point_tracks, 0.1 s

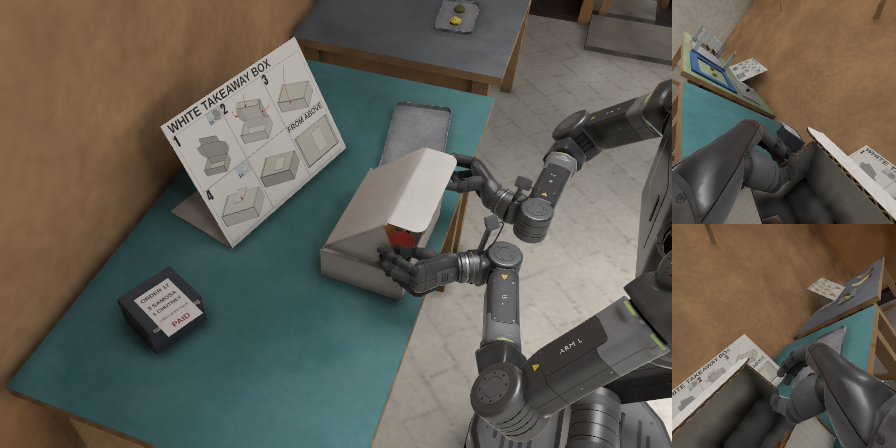R 219 -107 1410, -98 -3 19, 13 -83 54, 24, tips 16 27 124, 23 69 124, 7 64 125, -10 42 60, -22 40 54. L 95 57 1252, -84 -30 45, 54 -48 69, 0, tips 16 -36 124, 23 -51 126, 6 -49 124, -10 -43 56, -22 -42 51. Base. Camera 1065, -1 -69 -72
0: (494.3, 174.1, 1.387)
1: (436.6, 181.6, 1.398)
2: (437.5, 165.4, 1.422)
3: (0.016, 0.027, 0.124)
4: (0.023, 0.069, 0.124)
5: (0.007, 0.064, 0.125)
6: (-0.010, 0.042, 0.060)
7: (-0.022, 0.040, 0.054)
10: (442.1, 274.2, 1.198)
11: (387.2, 250.2, 1.259)
12: (382.0, 255.6, 1.245)
13: (0.016, -0.036, 0.124)
14: (0.023, -0.051, 0.126)
15: (0.006, -0.049, 0.124)
16: (-0.010, -0.043, 0.056)
17: (-0.022, -0.042, 0.051)
base: (0.000, 0.000, 0.000)

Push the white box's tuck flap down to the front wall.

0: (499.6, 155.3, 1.409)
1: (443.3, 167.7, 1.419)
2: (442.8, 150.1, 1.445)
3: (0.015, 0.024, 0.124)
4: (0.023, 0.071, 0.125)
5: (0.007, 0.070, 0.125)
6: (-0.010, 0.041, 0.065)
7: (-0.021, 0.038, 0.057)
10: (442.1, 274.1, 1.199)
11: (387.3, 250.3, 1.260)
12: (382.2, 255.6, 1.246)
13: (0.014, -0.045, 0.121)
14: (0.021, -0.041, 0.121)
15: (0.006, -0.048, 0.123)
